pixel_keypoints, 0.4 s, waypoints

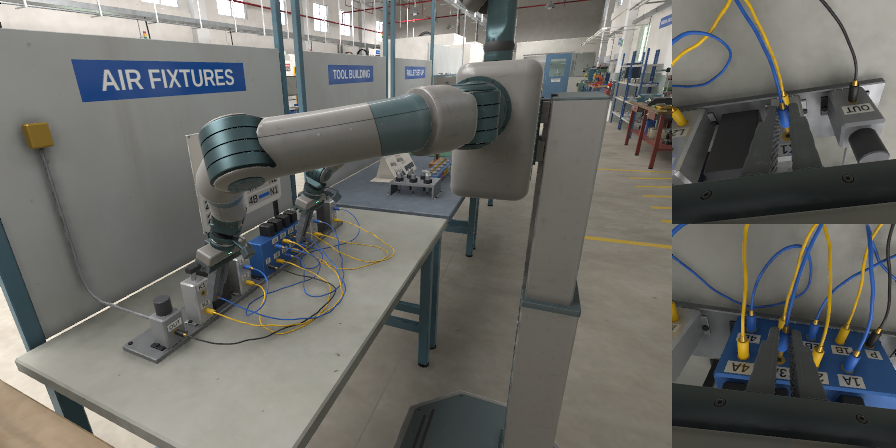R -126 40 1378, -27 83 48, -45 33 -83, 13. L -323 185 1023, -28 83 49, -45 33 -83, 13. Base. Camera 1448, -5 -94 -35

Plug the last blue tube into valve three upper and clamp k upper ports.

R471473502466514498462517505 L384548501375605506380599496 B500500500
